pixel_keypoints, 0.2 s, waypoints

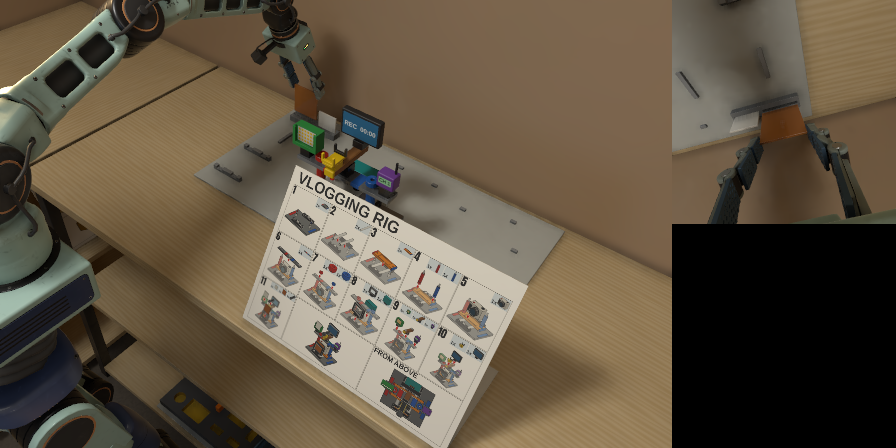R -73 -336 1503, 20 46 87, -79 -44 42, 69. Base. Camera 912, 5 -73 -69

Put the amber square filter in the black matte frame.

R456220469483283472457266470 B500500500
